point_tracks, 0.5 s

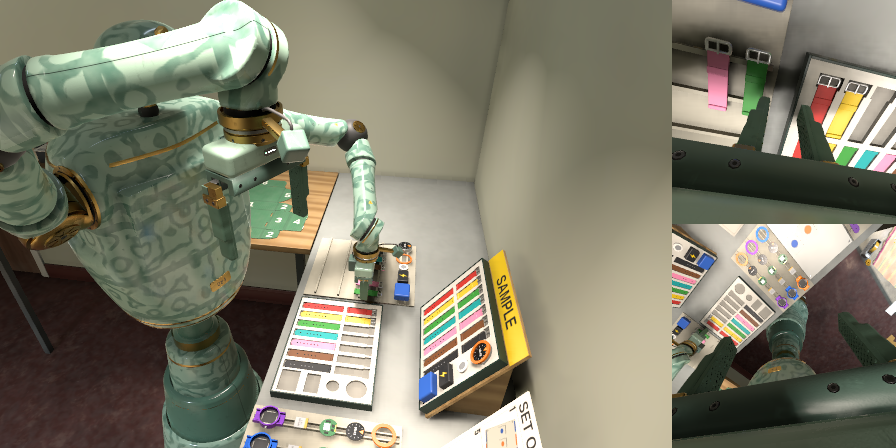R -87 3 549, 3 85 53, -64 43 -64, 110. L 80 187 1229, 1 84 55, -17 54 -82, 31. Base. Camera 885, -1 -84 -55
0: (252.9, 133.8, 0.485)
1: (301.2, 204.2, 0.591)
2: (224.5, 249.4, 0.508)
10: (365.0, 255.7, 1.163)
11: (362.6, 295.9, 1.208)
12: (364.7, 283.8, 1.250)
base: (0.000, 0.000, 0.000)

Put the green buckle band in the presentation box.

0: (252.8, 133.9, 0.485)
1: (301.2, 204.3, 0.591)
2: (224.4, 249.5, 0.508)
10: (367.8, 249.5, 1.197)
11: (365.3, 288.8, 1.242)
12: (367.3, 277.3, 1.284)
